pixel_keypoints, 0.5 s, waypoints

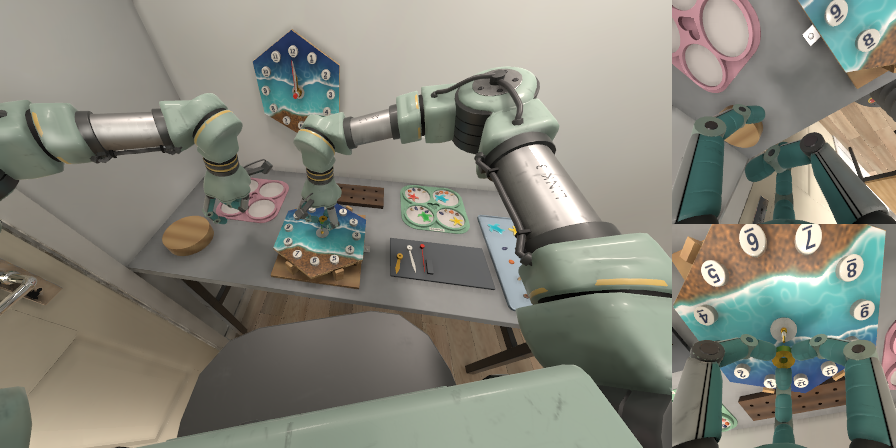R -35 -8 615, 0 65 76, -56 -63 54, 19, tips 0 -18 132, 16 8 132, -15 8 132. L -248 -25 559, -18 58 79, 91 40 -9, 46, tips 0 -29 102, 28 -16 147, -28 -16 147. Base. Camera 559, 0 -65 -76

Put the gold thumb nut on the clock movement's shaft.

R482453507487506513483498500t500502499i496497498m504497498 L390430500412491500389476500t500500500i500500500m500499500 B500500500
